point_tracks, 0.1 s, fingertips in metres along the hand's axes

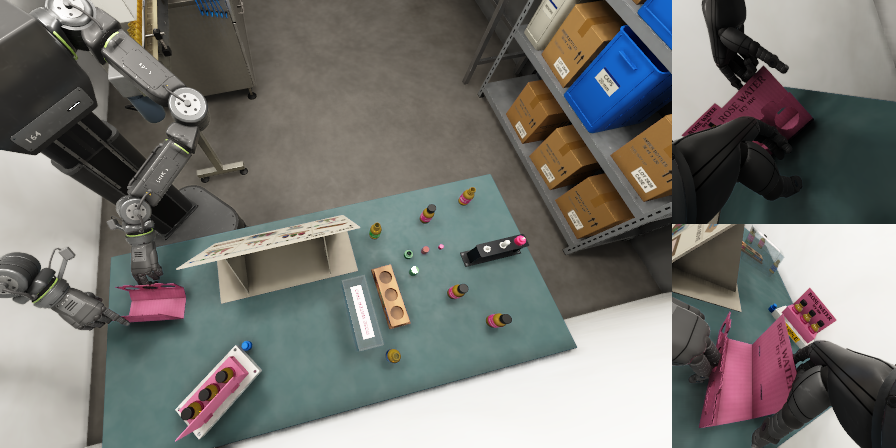R -542 211 730, 1 43 90, 84 48 -24, 61, tips 13 -11 103, 13 89 104, 5 36 61, -8 34 56, -18 33 50. L -507 143 843, 2 56 83, -6 -82 56, 30, tips 13 -18 104, 20 -60 105, 5 -61 105, -8 -34 56, -18 -33 50. Base. Camera 853, -1 -38 -93
0: (71.0, 300.8, 0.621)
1: (99.8, 301.3, 0.739)
2: (122.0, 319.8, 0.720)
3 thumb: (0.013, -0.011, 0.103)
4 index: (0.013, 0.089, 0.104)
5 middle: (0.005, 0.036, 0.061)
6 ring: (-0.008, 0.034, 0.056)
7 little: (-0.018, 0.033, 0.050)
10: (127.9, 253.8, 0.744)
11: (155.6, 266.4, 0.857)
12: (150.5, 282.8, 0.829)
13 thumb: (0.013, -0.018, 0.104)
14 index: (0.020, -0.060, 0.105)
15 middle: (0.005, -0.061, 0.105)
16 ring: (-0.008, -0.034, 0.056)
17 little: (-0.018, -0.033, 0.050)
base: (0.000, 0.000, 0.000)

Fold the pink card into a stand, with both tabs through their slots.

0: (71.5, 303.4, 0.623)
1: (99.9, 303.8, 0.741)
2: (122.8, 321.6, 0.722)
3 thumb: (0.012, -0.010, 0.103)
4 index: (0.013, 0.089, 0.103)
5 middle: (0.005, 0.036, 0.063)
10: (122.1, 247.4, 0.739)
11: (150.1, 264.8, 0.847)
12: (143.9, 280.6, 0.815)
15 middle: (0.005, -0.060, 0.105)
